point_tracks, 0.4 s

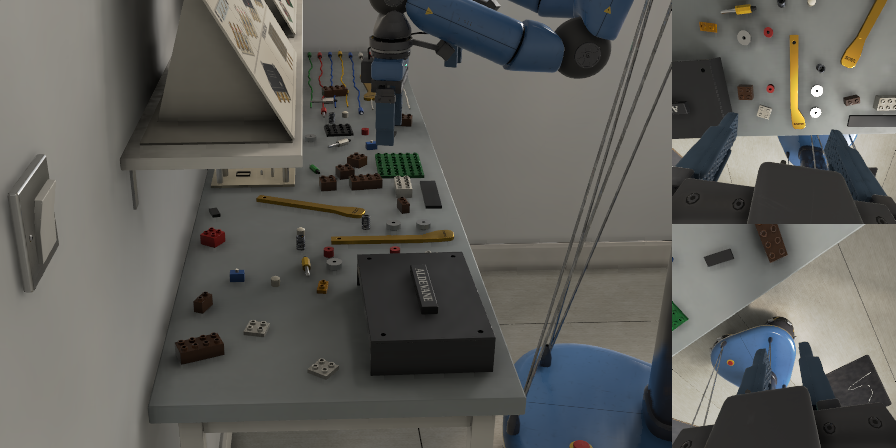R 269 -377 2121, 0 91 42, 35 -39 85, 32. L 88 -161 1537, 1 91 42, 18 -42 89, 94. Base. Camera 1505, -1 -91 -42
0: (454.8, 6.0, 2.070)
1: (449.4, 61.4, 2.098)
2: (454.8, 55.8, 2.143)
10: (389.5, 55.6, 1.486)
11: (392.5, 115.8, 1.588)
12: (383.5, 137.9, 1.486)
base: (0.000, 0.000, 0.000)

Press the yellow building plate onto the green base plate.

0: (455.0, 5.9, 2.069)
1: (449.5, 61.3, 2.098)
2: (455.0, 55.7, 2.142)
10: (389.8, 55.7, 1.486)
11: (392.7, 115.9, 1.587)
12: (383.7, 138.1, 1.485)
base: (0.059, -0.045, 0.125)
